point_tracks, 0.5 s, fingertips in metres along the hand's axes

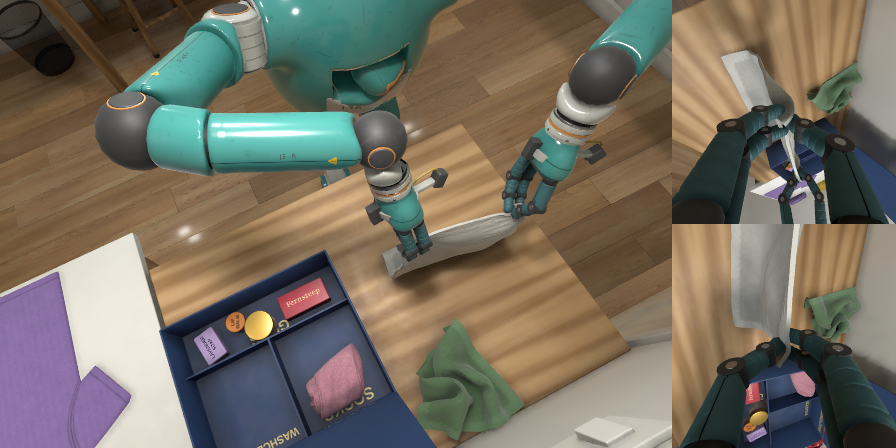R 123 35 685, 30 59 75, 42 62 -66, 0, tips 0 -7 147, 12 7 147, -12 6 148. L 304 -29 691, -14 68 72, 4 73 -68, 0, tips 0 9 146, 12 -7 148, -12 -2 145. Base. Camera 852, -9 -38 -92
0: (394.8, 198.2, 0.595)
1: (405.5, 240.2, 0.691)
2: (412.0, 248.1, 0.678)
3 thumb: (0.000, -0.007, 0.147)
4 index: (0.012, 0.007, 0.147)
5 middle: (-0.012, 0.006, 0.148)
10: (553.2, 148.1, 0.605)
11: (517.8, 210.2, 0.684)
12: (513.7, 201.9, 0.698)
13 thumb: (0.000, 0.009, 0.146)
14 index: (0.012, -0.007, 0.148)
15 middle: (-0.012, -0.002, 0.145)
base: (0.000, 0.000, 0.000)

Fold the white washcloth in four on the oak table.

0: (404.3, 233.8, 0.619)
1: (413.7, 269.6, 0.715)
2: (420.1, 277.7, 0.702)
3 thumb: (0.000, 0.008, 0.139)
4 index: (0.012, -0.004, 0.142)
5 middle: (-0.012, -0.007, 0.142)
10: (556.9, 184.2, 0.629)
11: (522.5, 240.3, 0.708)
12: (518.5, 231.7, 0.721)
13 thumb: (0.000, -0.004, 0.140)
14 index: (0.012, 0.005, 0.142)
15 middle: (-0.012, 0.003, 0.143)
